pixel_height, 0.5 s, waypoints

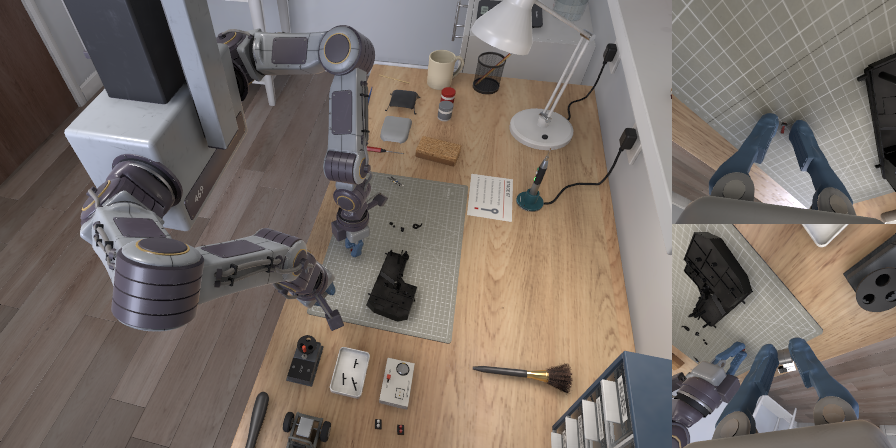R -54 776 486, 22 93 30, -65 37 -66, 10. L 5 862 664, 0 100 0, 45 0 -89, 12. Base. Camera 879, -3 76 65, 100 4 0

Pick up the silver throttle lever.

R323293103500500500490 L352246016500500500488
